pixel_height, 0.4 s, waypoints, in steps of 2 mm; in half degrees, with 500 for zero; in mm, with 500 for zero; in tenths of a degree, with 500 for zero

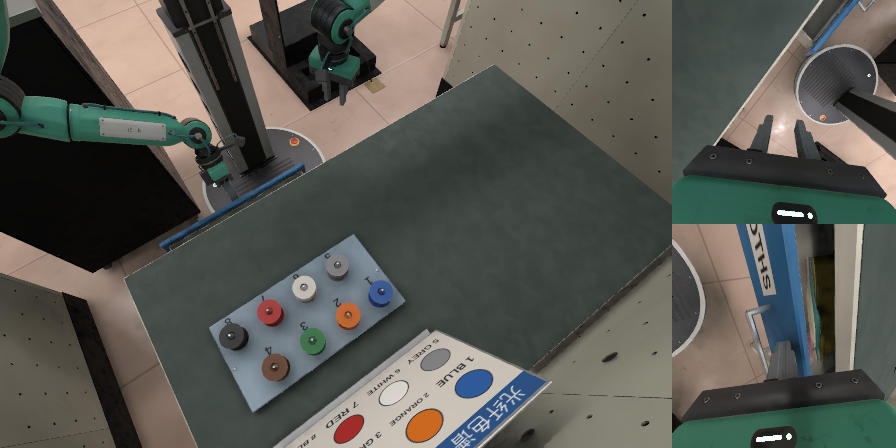R -303 866 482, 32 83 -45, 46 -55 -69, 0. L -15 676 674, 0 100 -1, -90 0 43, 32. Base. Camera 1610, -2 91 42, 100 2 0

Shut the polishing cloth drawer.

R241209372490501493504 L334096467 B500500500
